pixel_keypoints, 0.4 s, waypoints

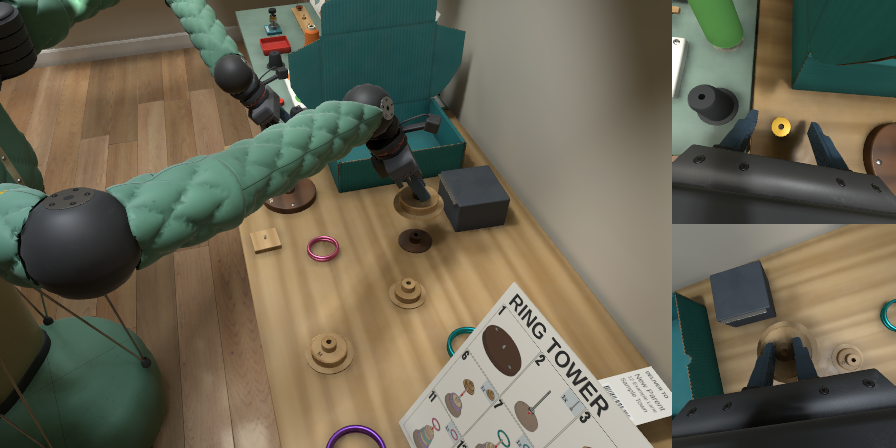R 159 -66 1052, 52 57 63, 15 67 -73, 25. L -110 -227 1403, 60 56 57, 8 67 -73, 70. Base. Camera 816, -2 -74 -68

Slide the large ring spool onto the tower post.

R478317535510379524511388541 L423315500 B500500500
